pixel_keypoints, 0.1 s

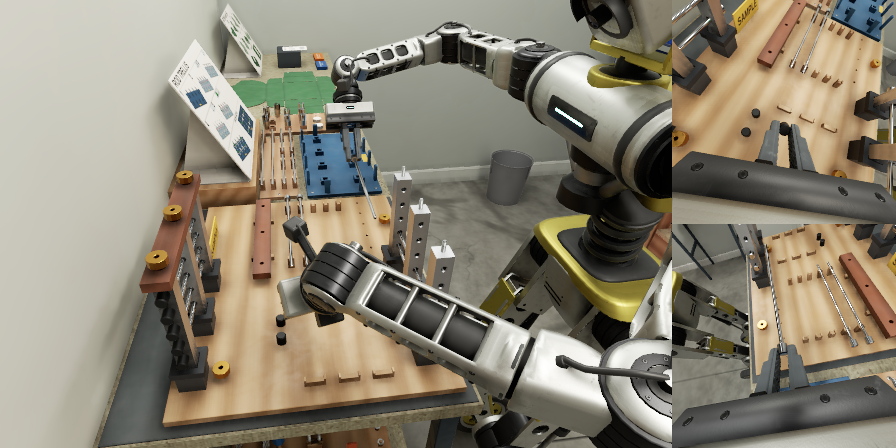R 40 -157 999, 9 98 -18, -99 7 -10, 12. L -35 114 667, -17 27 95, 95 -22 24, 14. Base. Camera 1419, -1 -82 -57

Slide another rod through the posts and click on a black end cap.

R523315498533387497524387498 L507632452497618463484622469 B500500500
